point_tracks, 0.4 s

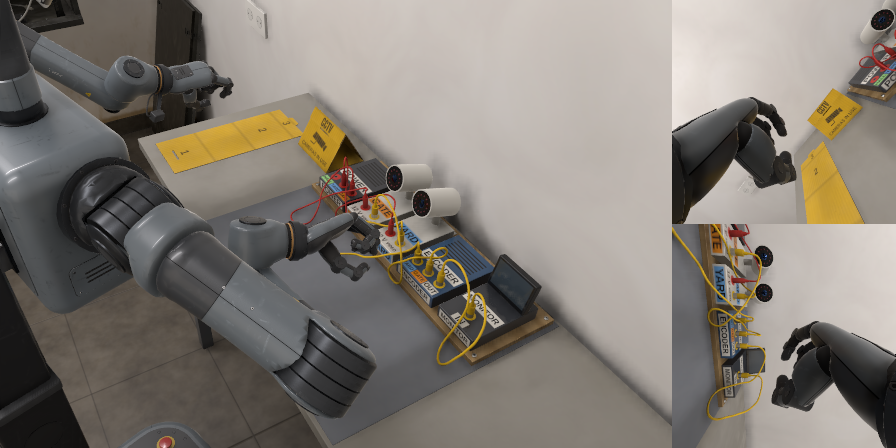R 66 64 1090, 81 58 13, 48 -77 42, 12, tips 18 27 108, 26 66 109, 6 44 75, -13 41 67. L -275 -286 1444, 29 30 91, -81 58 7, 12, tips 18 -26 107, 26 -66 109, 6 -44 75, -13 -41 66. Base. Camera 927, 1 -76 -65
0: (316.9, 219.6, 1.074)
1: (368.9, 267.1, 1.083)
2: (377.3, 252.6, 1.096)
3: (0.018, 0.027, 0.108)
4: (0.026, 0.066, 0.109)
5: (0.006, 0.044, 0.075)
6: (-0.013, 0.041, 0.067)
10: (189.0, 71.2, 1.335)
11: (209.5, 102.4, 1.446)
12: (220.8, 94.1, 1.443)
13: (0.018, -0.026, 0.107)
14: (0.026, -0.066, 0.109)
15: (0.006, -0.044, 0.075)
16: (-0.013, -0.041, 0.066)
base: (0.000, 0.000, 0.000)

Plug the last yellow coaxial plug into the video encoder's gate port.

0: (316.3, 220.2, 1.070)
1: (368.4, 267.9, 1.079)
2: (376.9, 253.3, 1.092)
3: (0.017, 0.027, 0.108)
10: (189.2, 71.1, 1.336)
11: (209.6, 102.4, 1.446)
12: (221.0, 94.1, 1.444)
14: (0.026, -0.067, 0.109)
15: (0.006, -0.044, 0.076)
